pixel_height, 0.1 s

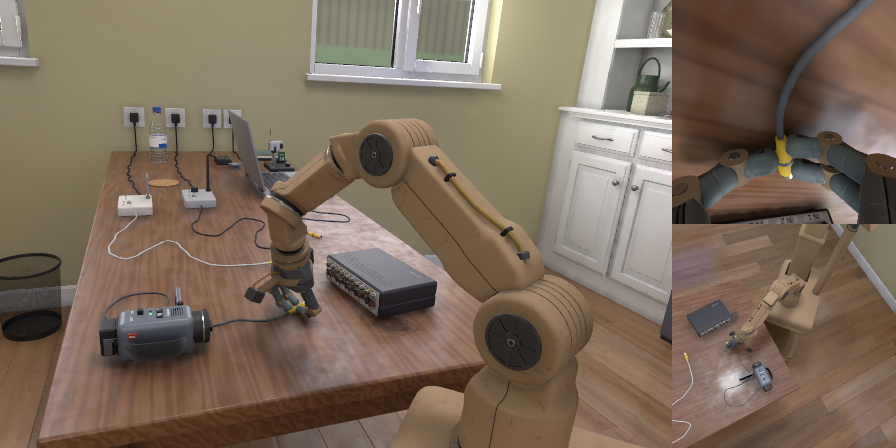R -45 401 782, 7 92 38, -77 -19 60, 5, tips 0 -10 107, 10 7 108, -10 10 109. Camera 402, 2 30 96, 100 -6 0

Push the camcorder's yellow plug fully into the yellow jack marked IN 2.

R295311000500500500495t500510493i500492496m500487494
